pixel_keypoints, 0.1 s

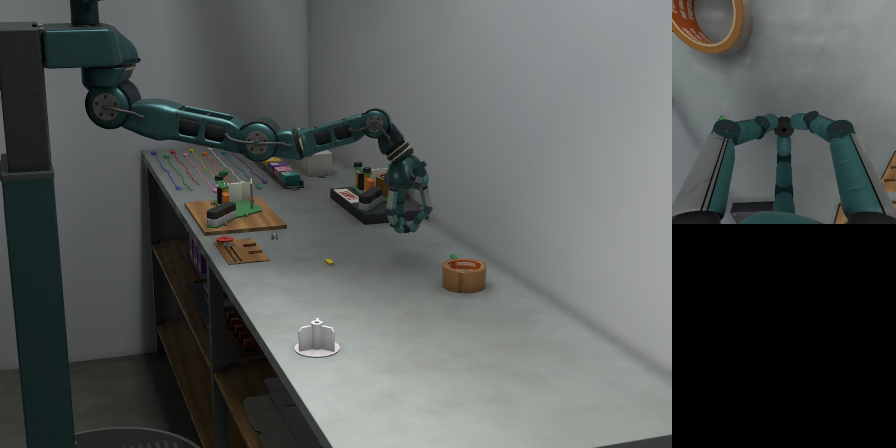R 158 3 2262, 1 96 27, -96 -8 29, 19, tips 0 -17 152, 15 9 151, -16 9 152. Base. Camera 1526, 0 -96 -27

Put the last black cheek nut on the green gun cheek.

R569410497573488498563487496t500510495i489494494m513493493
